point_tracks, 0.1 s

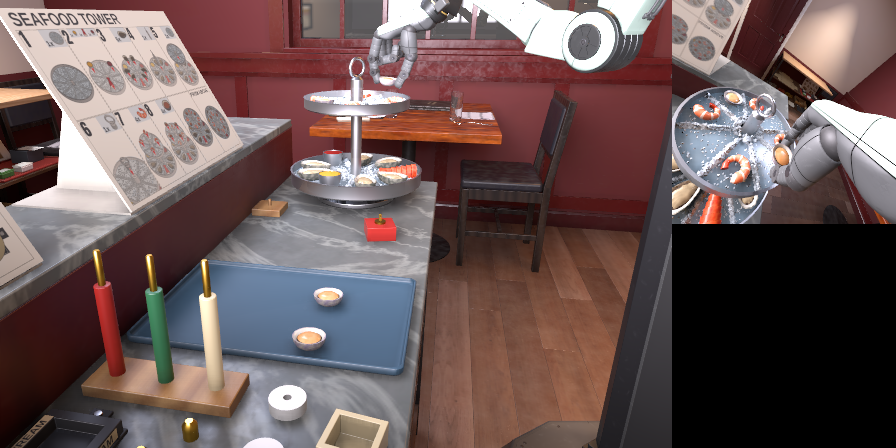R 120 -336 1231, -13 90 41, -89 -29 35, 19, tips 19 30 149, 20 81 150, 8 54 76, -14 51 67. Base. Camera 404, 0 -93 -36
0: (396.5, 22.3, 1.182)
1: (395.1, 78.9, 1.225)
2: (379.4, 75.6, 1.238)
3: (0.019, 0.030, 0.149)
4: (0.020, 0.081, 0.150)
5: (0.008, 0.054, 0.076)
6: (-0.014, 0.051, 0.067)
base: (0.000, 0.000, 0.000)

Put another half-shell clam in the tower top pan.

0: (396.5, 26.2, 1.183)
1: (391.7, 81.9, 1.229)
2: (382.2, 79.8, 1.238)
3: (0.020, 0.037, 0.147)
4: (0.021, 0.075, 0.148)
6: (-0.014, 0.052, 0.067)
